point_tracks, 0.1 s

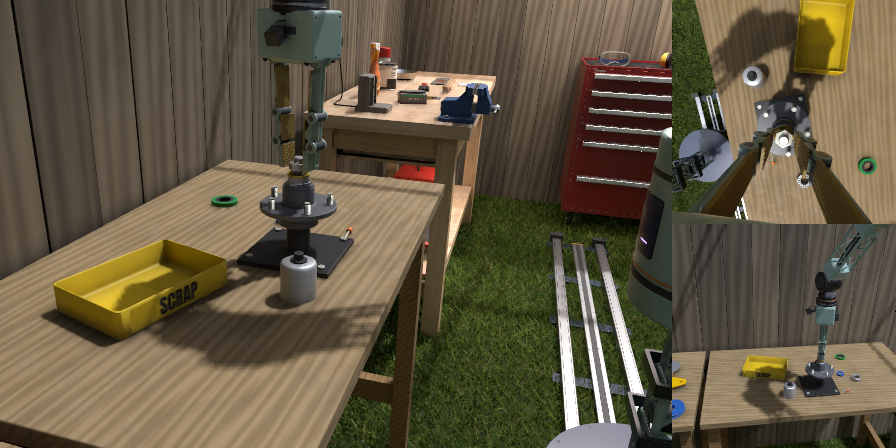R -66 -122 1062, -3 93 36, -81 -23 54, 41. Base. Camera 460, 3 -93 -36
0: (297.9, 84.0, 1.019)
1: (311.3, 156.5, 1.045)
2: (284.3, 150.6, 1.078)
base: (0.000, 0.000, 0.000)

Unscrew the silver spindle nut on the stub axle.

0: (297.9, 84.1, 1.019)
1: (302.2, 154.6, 1.056)
2: (292.9, 152.5, 1.067)
